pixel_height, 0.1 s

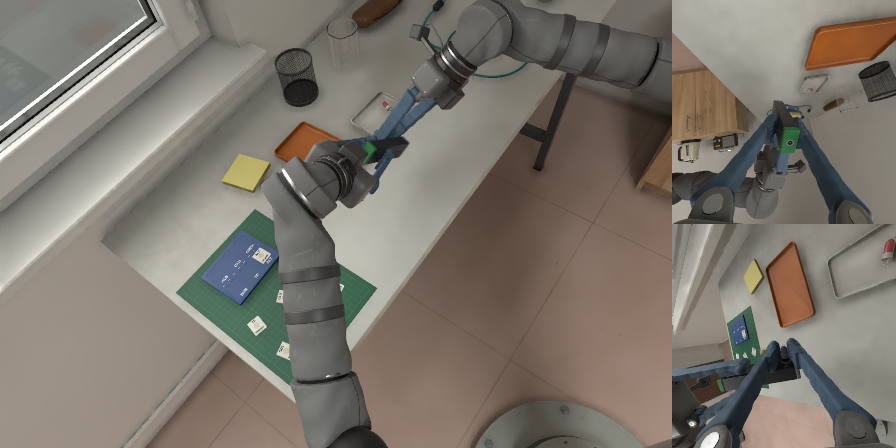R 7 690 599, -66 74 -15, 55 61 57, 10. L -13 655 535, 39 58 72, -71 -31 64, 19. Camera 807, -11 85 52, 99 12 0

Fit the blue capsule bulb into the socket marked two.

R386135117501501501510 L376152152500500500481
